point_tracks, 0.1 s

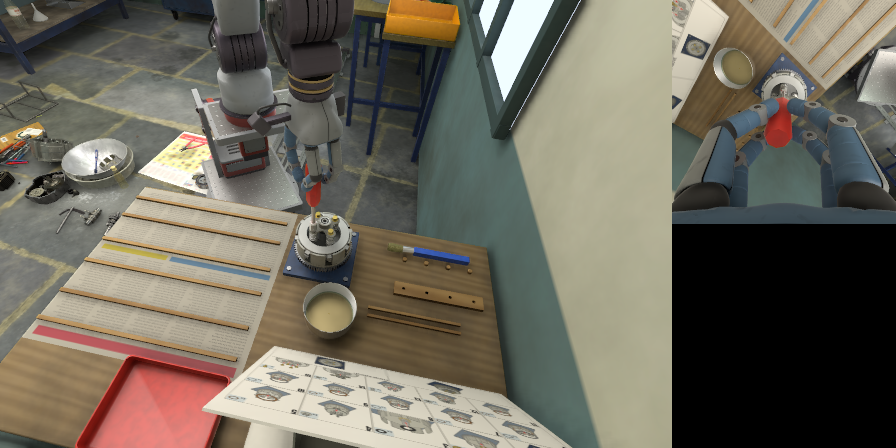R -40 -82 545, -5 64 77, -53 -67 52, 8, tips 19 -13 146, 18 11 146, -18 12 146, -18 -12 146. Camera 626, 5 -63 -77
0: (310.6, 110.3, 0.453)
1: (315.4, 179.5, 0.538)
2: (307.2, 169.8, 0.552)
3: (0.019, -0.013, 0.146)
4: (0.018, 0.011, 0.146)
5: (-0.018, 0.012, 0.146)
6: (-0.018, -0.012, 0.146)

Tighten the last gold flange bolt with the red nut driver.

0: (310.6, 110.3, 0.453)
1: (317.2, 181.6, 0.535)
2: (305.6, 167.9, 0.555)
3: (0.018, -0.018, 0.146)
4: (0.018, 0.016, 0.147)
5: (-0.018, 0.018, 0.146)
6: (-0.018, -0.019, 0.147)
